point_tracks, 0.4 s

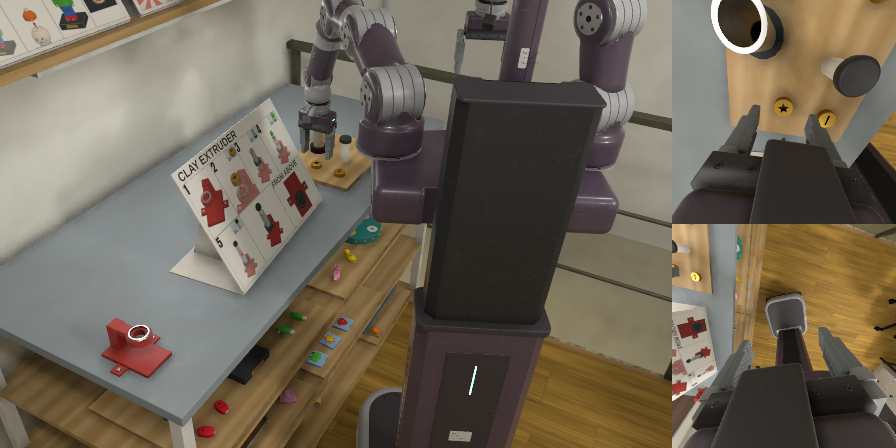R 331 -356 1432, -3 82 57, 100 5 -2, 94. L -53 -206 1762, -3 82 58, 89 28 -36, 66. Base. Camera 909, 3 -82 -57
0: (488.5, 14.5, 1.363)
1: (454.6, 66.3, 1.433)
2: (504.6, 68.6, 1.430)
10: (316.6, 110.8, 1.693)
11: (329.6, 153.7, 1.746)
12: (302.8, 146.3, 1.777)
base: (0.000, 0.000, 0.000)

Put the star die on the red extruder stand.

0: (488.5, 14.5, 1.363)
1: (454.6, 66.2, 1.433)
2: (504.5, 68.6, 1.431)
10: (316.7, 115.9, 1.703)
11: (328.3, 158.1, 1.758)
12: (304.1, 151.4, 1.786)
